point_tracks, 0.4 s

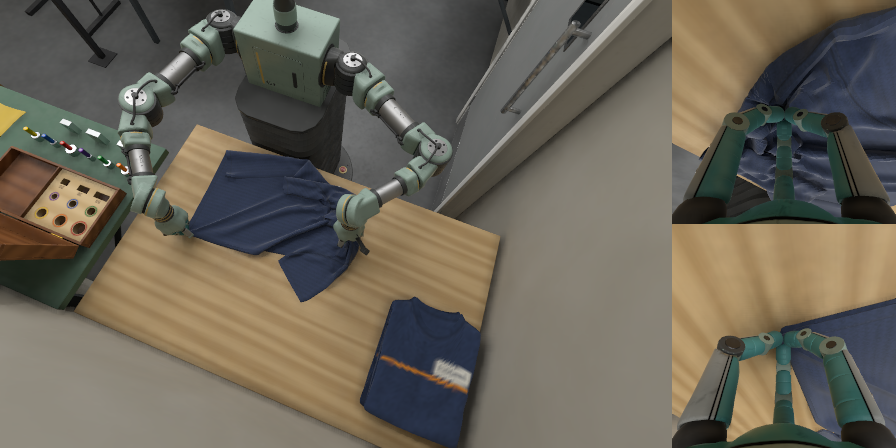R -508 25 1030, -5 36 93, 91 -36 19, 2, tips 0 -10 144, 8 4 143, -8 3 143. L 36 42 1021, -4 33 94, -51 81 -30, 2, tips 0 10 145, 8 -4 144, -8 -4 144. Base. Camera 1822, 4 -33 -94
0: (167.9, 216.7, 0.918)
1: (181.0, 231.5, 1.028)
2: (187.6, 229.1, 1.032)
3: (0.000, -0.010, 0.144)
4: (0.008, 0.004, 0.143)
5: (-0.008, 0.003, 0.143)
10: (348.8, 223.8, 0.908)
11: (344.0, 238.2, 1.018)
12: (347.4, 232.7, 1.024)
13: (0.000, 0.010, 0.145)
14: (0.008, -0.004, 0.144)
15: (-0.008, -0.004, 0.144)
base: (0.000, 0.000, 0.000)

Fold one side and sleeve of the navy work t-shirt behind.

0: (159.4, 215.7, 0.915)
1: (172.9, 232.2, 1.022)
2: (179.0, 230.1, 1.026)
3: (0.000, -0.005, 0.141)
4: (0.000, 0.000, 0.139)
5: (0.000, 0.000, 0.139)
10: (351.2, 222.9, 0.874)
11: (346.2, 237.5, 0.985)
12: (349.3, 232.5, 0.991)
13: (0.000, 0.002, 0.141)
14: (-0.002, 0.001, 0.139)
15: (0.002, 0.001, 0.139)
